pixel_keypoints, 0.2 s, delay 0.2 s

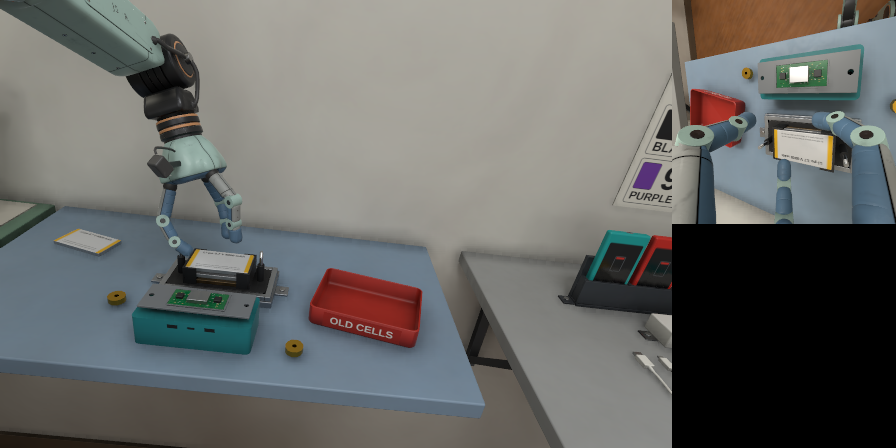R -181 19 620, 26 95 17, -79 11 61, 72, tips 0 -44 146, 38 22 147, -38 22 147. Camera 1275, 12 -89 -44

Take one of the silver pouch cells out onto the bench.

R336415527407491574364528529t500500500i500500501m500500501
